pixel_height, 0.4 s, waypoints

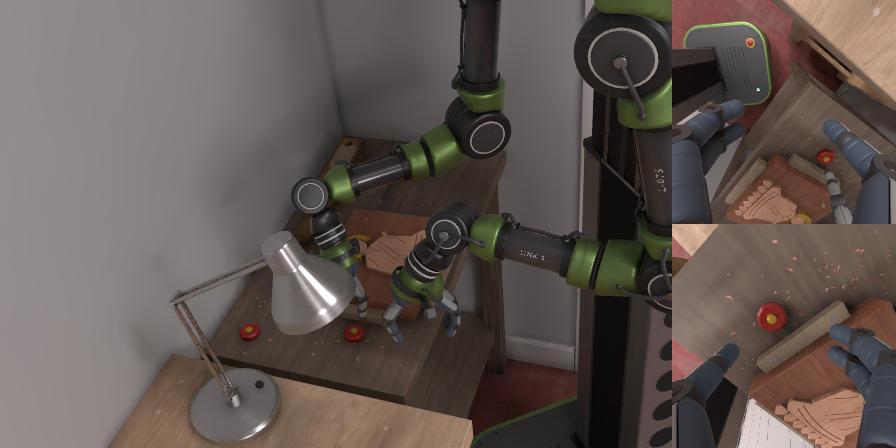R -167 1180 1220, -2 100 3, -57 -4 82, 84, tips 0 -52 146, 12 50 146, -12 50 147. L -20 1115 1048, 1 100 1, -99 1 -13, 75, tips 0 47 145, 12 -45 147, -12 -45 146. Base. Camera 1275, -10 63 77, 99 16 0

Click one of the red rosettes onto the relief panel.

R348306084498493499501t500500500i500500500m500500500 L423330160500500500499t500500500i500500500m500499499 B500500500
